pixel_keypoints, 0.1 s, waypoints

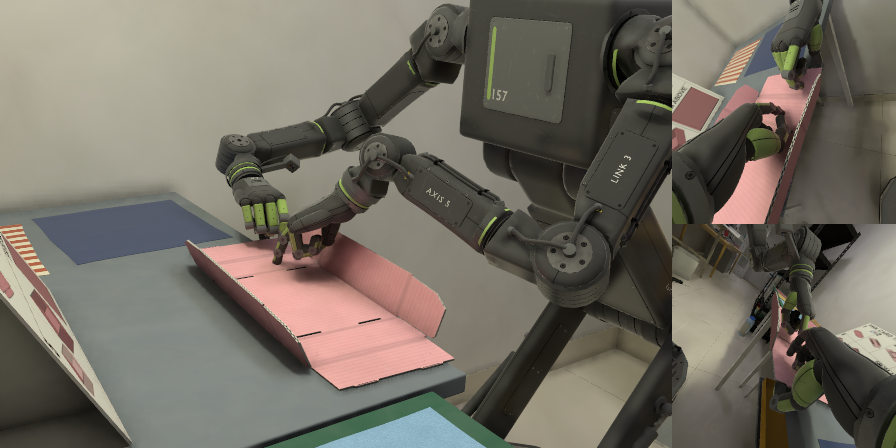R -100 42 1292, 17 97 -15, 37 -20 -91, 28, tips 16 17 107, 16 76 108, 6 44 75, -10 40 66, -21 39 59. L -35 71 1185, -6 94 32, 96 15 -24, 0, tips 33 -78 94, 29 -111 121, 5 -40 64, -10 -37 58, -22 -38 55. Base. Camera 438, 3 -95 -31

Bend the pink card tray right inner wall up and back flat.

R429429499436535497444528500t500500500i500500500m500500500r500500500l500500498 L480461502484573501471571501t500499501i500504501m500500500r500500500l501500500 B500500500
